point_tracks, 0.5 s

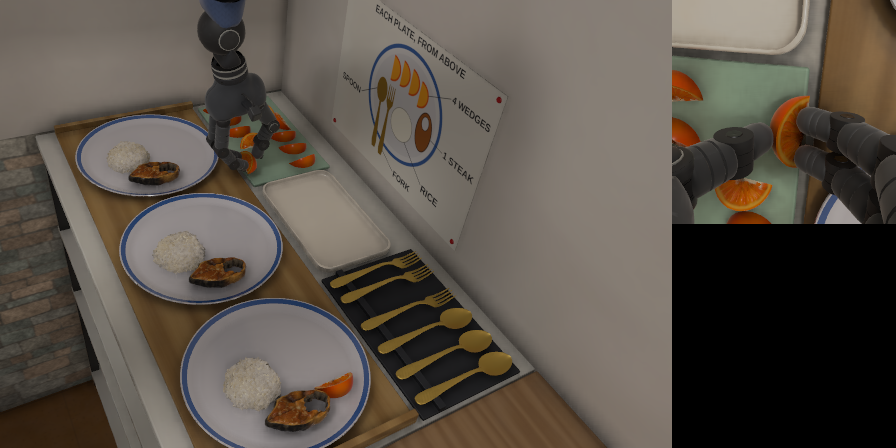R -169 -136 1223, 6 67 74, -86 41 -30, 15, tips 0 -19 176, 15 18 178, -15 19 177. Base. Camera 771, 12 -74 -66
0: (236.0, 101.7, 1.135)
1: (255.2, 149.1, 1.228)
2: (238.6, 156.0, 1.218)
3: (0.000, -0.019, 0.176)
4: (0.015, 0.018, 0.178)
5: (-0.015, 0.019, 0.177)
base: (0.000, 0.000, 0.000)

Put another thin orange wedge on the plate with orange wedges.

0: (236.2, 94.6, 1.126)
1: (252.0, 144.4, 1.217)
2: (242.4, 148.3, 1.211)
3: (0.000, -0.016, 0.175)
4: (0.015, 0.016, 0.177)
5: (-0.015, 0.015, 0.176)
